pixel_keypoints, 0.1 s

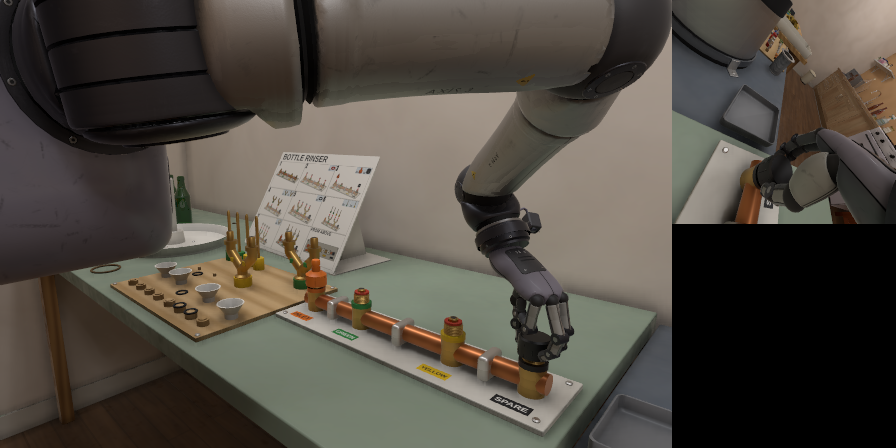R 239 142 542, 2 98 21, 33 19 -92, 30, tips 12 18 104, 20 60 105, 6 61 106, -9 36 47. Base. Camera 318, -1 -98 -20

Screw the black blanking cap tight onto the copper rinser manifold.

R703535500692669489698689512t503527491i498486496m499486495r500500500 B500500500
